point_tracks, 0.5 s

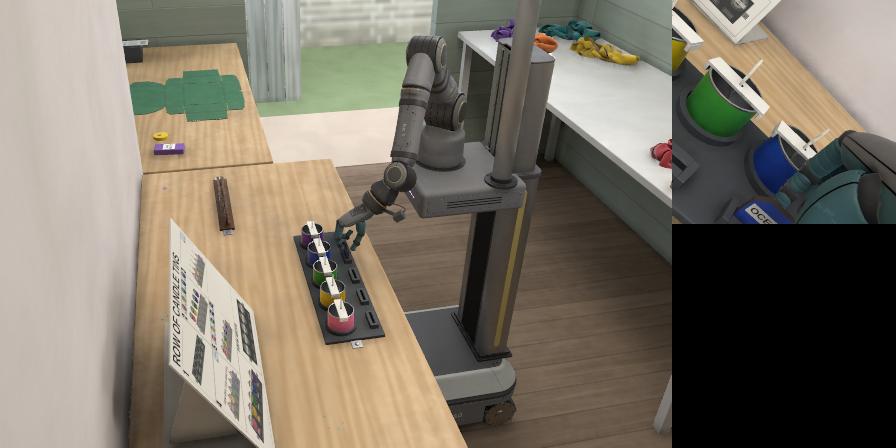R 28 55 1662, -12 86 49, -98 -2 -19, 7, tips 12 25 105, 13 53 105, 5 36 63. Base. Camera 971, 1 -85 -53
0: (352.8, 202.6, 1.603)
1: (351.7, 245.7, 1.664)
2: (341.1, 245.5, 1.659)
3: (0.012, 0.025, 0.105)
4: (0.013, 0.053, 0.105)
5: (0.005, 0.036, 0.063)
base: (0.000, 0.000, 0.000)

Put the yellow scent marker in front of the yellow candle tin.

0: (343.6, 172.9, 1.581)
1: (343.2, 217.5, 1.643)
2: (332.3, 217.3, 1.638)
3: (0.013, 0.025, 0.105)
5: (0.005, 0.037, 0.062)
